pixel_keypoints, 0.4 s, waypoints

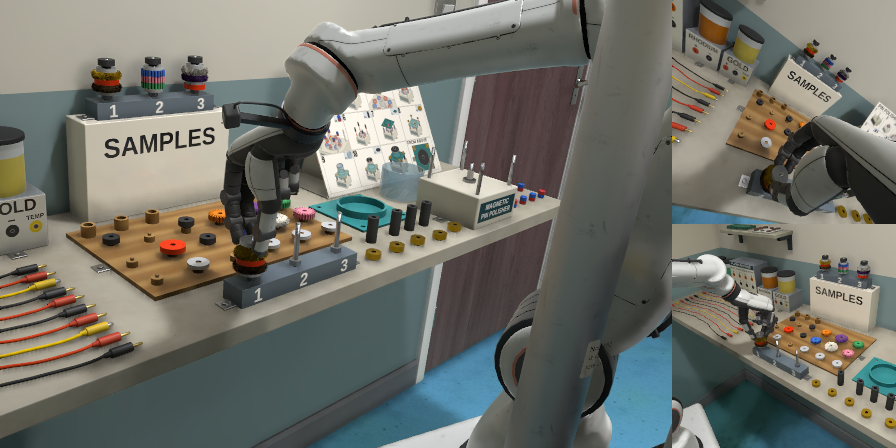R -117 17 954, -10 93 36, -51 -36 79, 24, tips 21 44 176, 34 89 178, 9 89 178, -14 61 79, -31 59 73. Base. Camera 463, 10 -93 -36

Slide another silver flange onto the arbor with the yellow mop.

R421394500424525497410506501t500499500i500502500m500502500r499500500l501500501 B500500500
